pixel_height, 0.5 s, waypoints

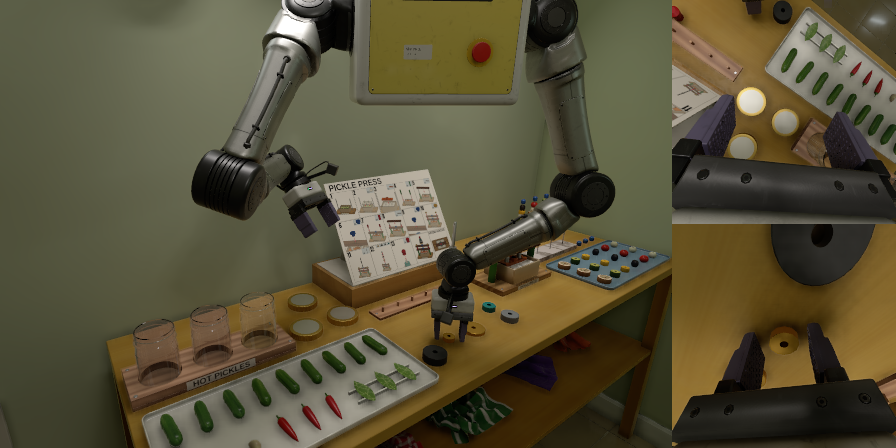R 278 570 898, 0 100 0, -98 0 19, 48. L -35 315 966, 52 79 -32, -50 -2 -86, 94. Base. Camera 594, 0 31 95, 100 0 0

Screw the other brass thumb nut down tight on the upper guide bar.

R448335015500500500460 L320224279 B500500500
